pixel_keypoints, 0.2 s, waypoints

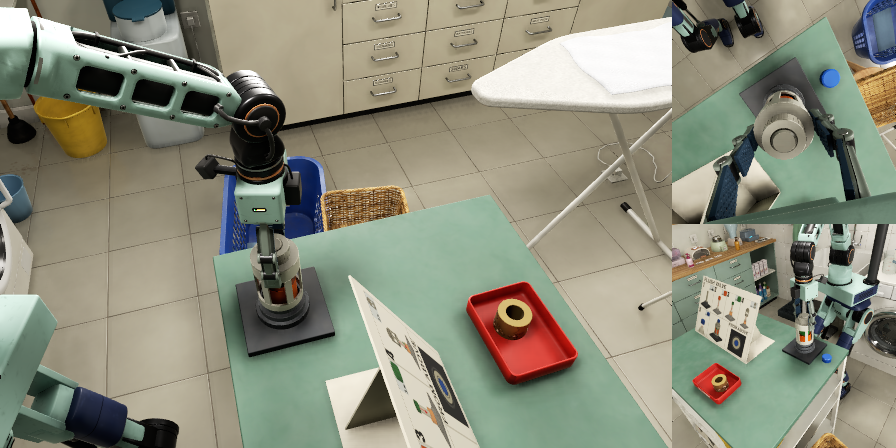R -97 51 844, 2 68 73, 2 -73 68, 75. Camera 1652, -2 -69 -73

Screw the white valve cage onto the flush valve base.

R431474509436583514441523503
